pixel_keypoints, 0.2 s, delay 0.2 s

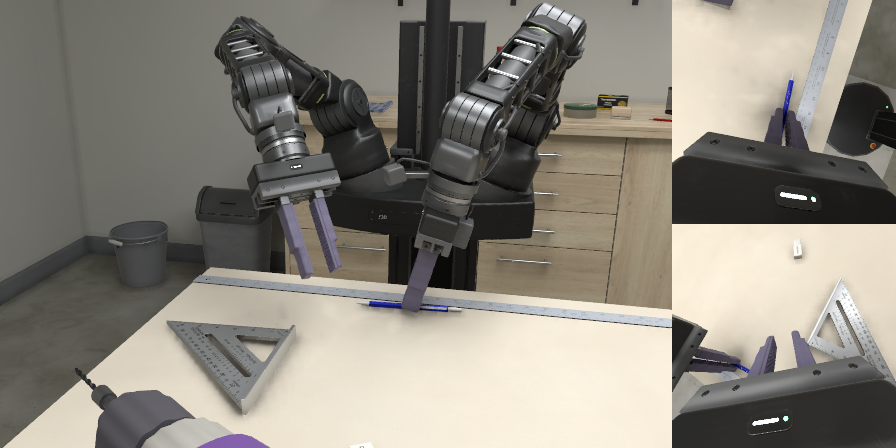R -21 53 885, 30 92 -24, -90 19 -39, 28. L 109 107 971, -25 90 34, 19 -30 93, 8. Camera 1318, 0 -95 -31

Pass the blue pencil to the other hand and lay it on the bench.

R460431524512539538487553527 L601497500576607496574616504
